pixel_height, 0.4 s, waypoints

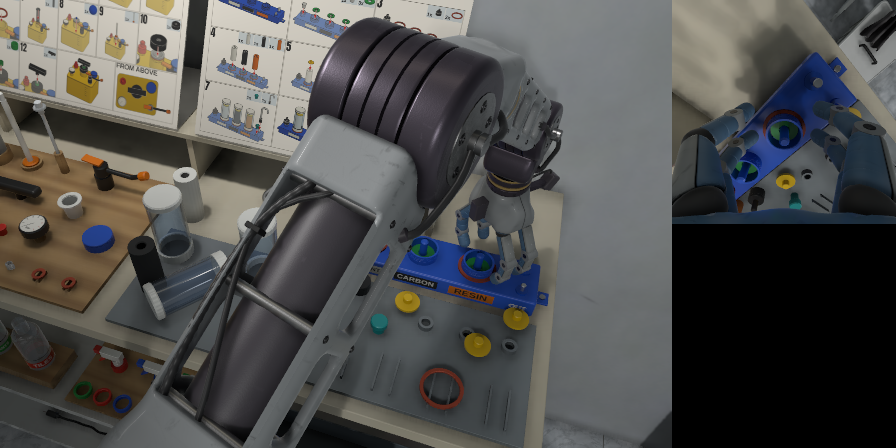R 254 687 607, 5 100 2, 45 0 -90, 64, tips 18 -40 147, 18 40 146, -18 40 147, -18 -40 147. Camera 748, 1 72 70, 100 -2 0

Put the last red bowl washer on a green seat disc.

R491247077500500500501t500500500i500500500m500500500r500500500
